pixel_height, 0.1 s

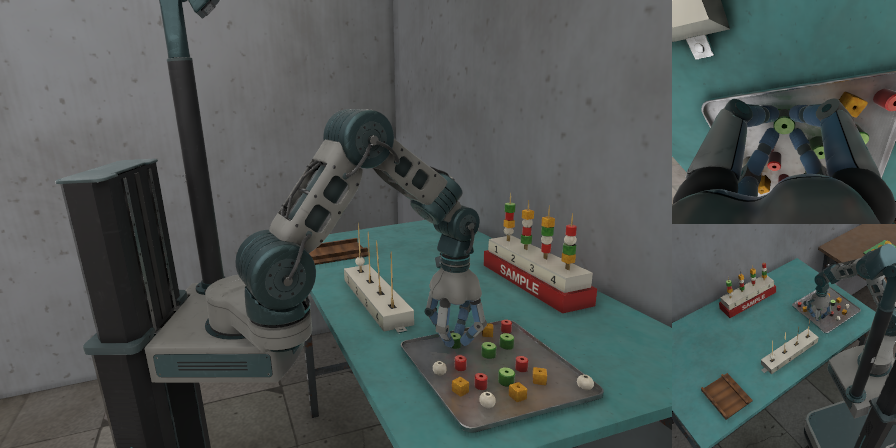R 227 542 887, 0 100 0, 78 0 -63, 28, tips 0 -23 158, 23 0 158, 0 25 158, -23 0 158. Base. Camera 574, -2 29 96, 100 6 0

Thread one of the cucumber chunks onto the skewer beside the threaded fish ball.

R453331037500500500493t500501500i499500500m500497500r501500500
